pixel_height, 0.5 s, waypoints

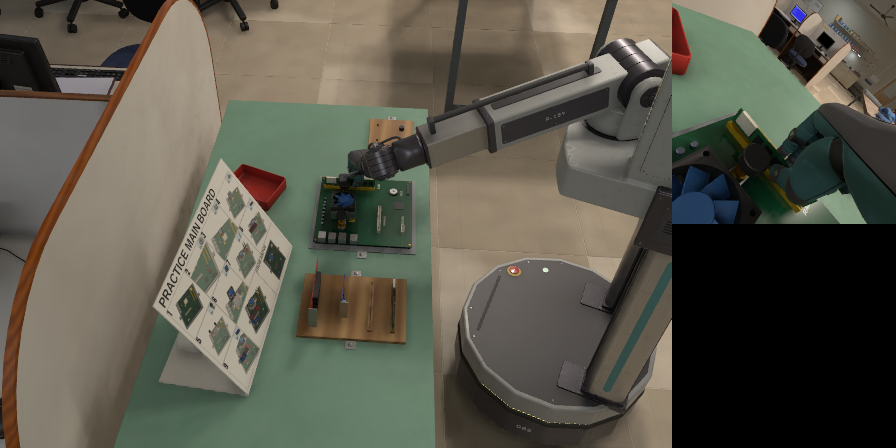R 48 1187 1341, -7 98 16, -25 -18 95, 0, tips 16 41 120, 22 56 121, 6 51 123, -8 29 64, -17 31 56. Base. Camera 1228, 0 71 71, 100 0 0

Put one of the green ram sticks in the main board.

R355185026500500500500t507540470i497481492m497476483r500500498l501500501 B500500500
